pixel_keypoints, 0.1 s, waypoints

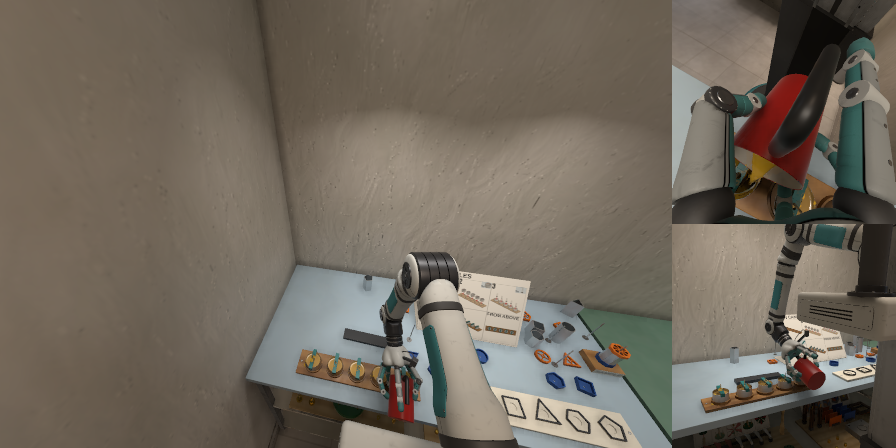R 220 577 764, 6 96 -27, -84 20 51, 76, tips 0 -46 146, 99 -33 140, 26 38 146, -27 39 146, -89 -29 145. Base. Camera 1854, 0 -81 -59

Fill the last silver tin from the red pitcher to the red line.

R558691502575753505552746495t500526491i501500500m489480493r514479493l500500500 B500500500
